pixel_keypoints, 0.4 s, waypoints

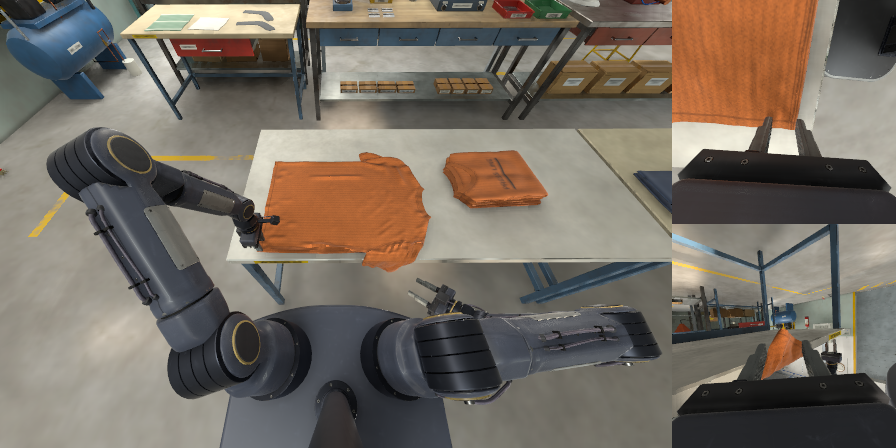R 294 235 846, -74 -39 55, -64 65 -41, 50. L -276 71 835, 0 53 85, 0 85 -53, 33. Base. Head 0 58. Camera 1578, 0 -53 -85

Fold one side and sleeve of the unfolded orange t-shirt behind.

R603620513577579508567600510 L414502500 B500500500 E499500
